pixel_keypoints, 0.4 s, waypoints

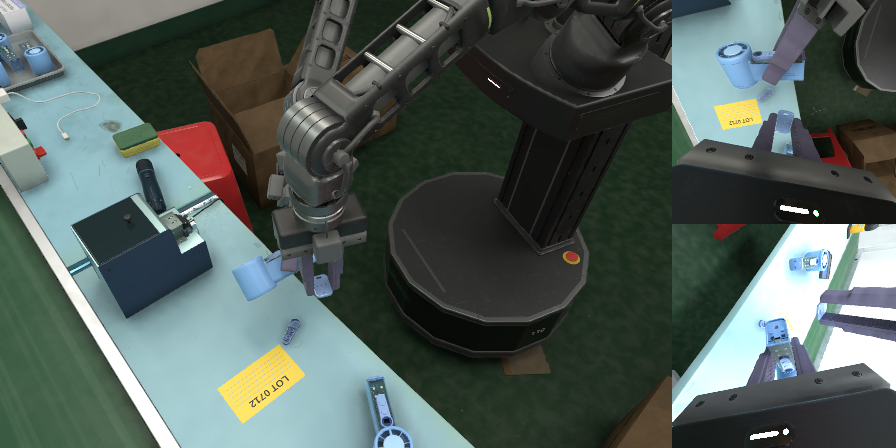R -76 63 817, -11 99 -12, 23 -9 -97, 26. L -21 83 744, 0 67 74, 96 -21 19, 25. Camera 746, 0 -67 -74

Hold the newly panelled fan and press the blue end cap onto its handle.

R460447500454558484448557517 L475471479485557478471560487
